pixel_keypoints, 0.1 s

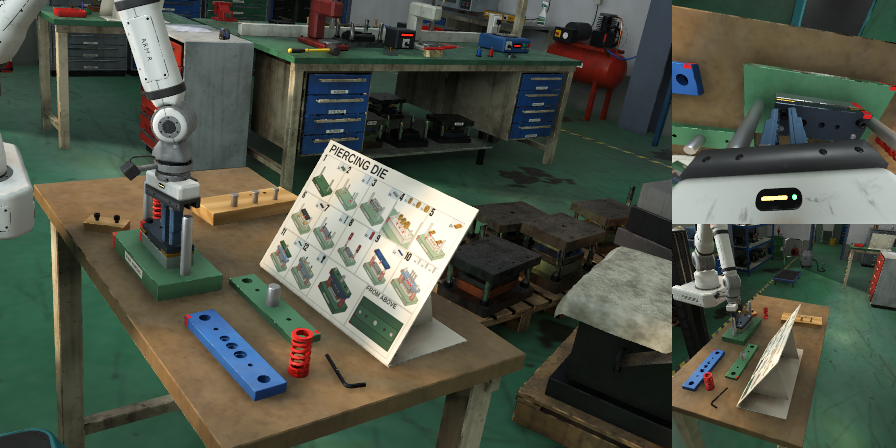R -314 24 1355, -11 92 36, -72 -33 61, 12. Base. Camera 652, 11 -92 -37

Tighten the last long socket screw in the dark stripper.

R338427500337519501336513500 B500500500
